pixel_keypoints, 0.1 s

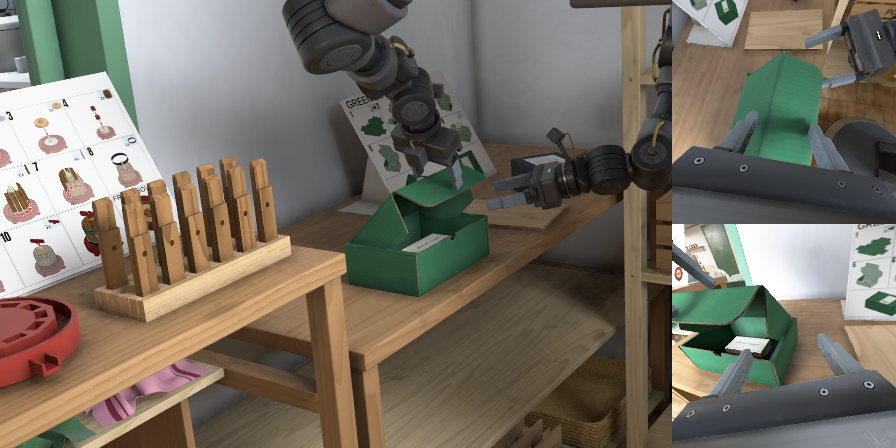R 308 -56 1794, -90 20 38, 28 -37 88, 90. L 181 -86 1678, 28 58 76, 79 30 -53, 70. Base. Camera 1331, -10 -95 -28

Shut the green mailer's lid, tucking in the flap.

R722423515662467505660438506 L585361500619438501580418499 B500500500
